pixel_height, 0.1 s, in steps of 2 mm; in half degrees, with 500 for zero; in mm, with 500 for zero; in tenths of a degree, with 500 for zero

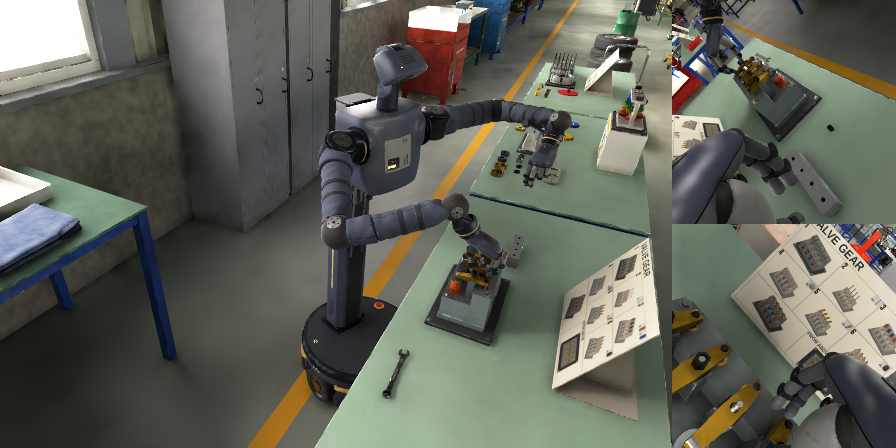R 425 794 1062, 0 100 0, 98 0 -17, 28, tips 17 23 125, 24 67 126, 6 66 125, -10 40 66, -21 39 60. L 703 735 1504, 0 100 0, 62 0 78, 23, tips 15 -27 124, 24 -66 125, 6 -66 125, -9 -40 66, -21 -39 59. Base. Camera 1823, 1 53 85, 100 -3 0

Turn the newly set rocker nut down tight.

R484270515500500500492t499507499i500500500m500500500r500500500l500500500 L530181544500500500499t500500500i500499500m500499500r500500500l500500500 B500500500
